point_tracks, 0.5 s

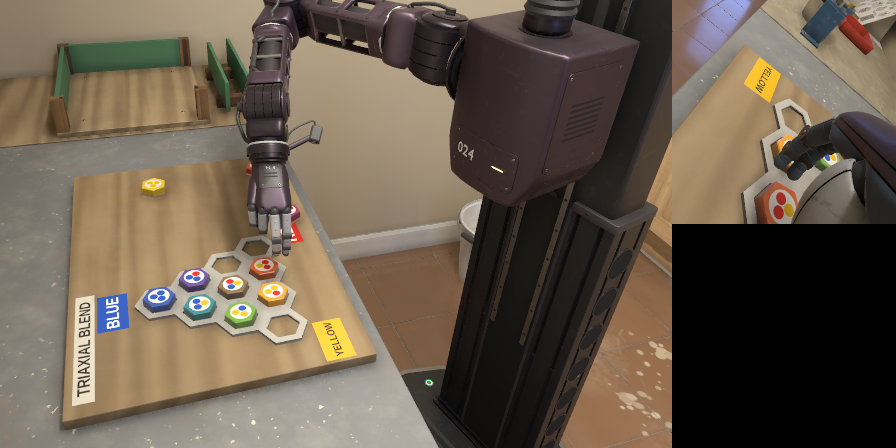R -88 19 943, -5 82 57, 13 57 -81, 53, tips 12 6 105, 20 72 106, 6 72 105, -8 34 55, -19 34 49. Base. Camera 632, 5 -82 -57
0: (277.7, 168.3, 0.875)
1: (277.0, 222.0, 0.973)
2: (279.7, 249.6, 0.913)
3: (0.012, 0.006, 0.105)
4: (0.020, 0.072, 0.106)
5: (0.006, 0.072, 0.105)
6: (-0.008, 0.034, 0.055)
7: (-0.019, 0.034, 0.049)
base: (0.000, 0.000, 0.000)

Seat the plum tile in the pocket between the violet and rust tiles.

0: (285.6, 135.4, 0.969)
1: (288.8, 187.2, 1.068)
2: (282.6, 210.2, 1.008)
3: (0.013, 0.006, 0.105)
6: (-0.009, 0.034, 0.055)
7: (-0.018, 0.034, 0.048)
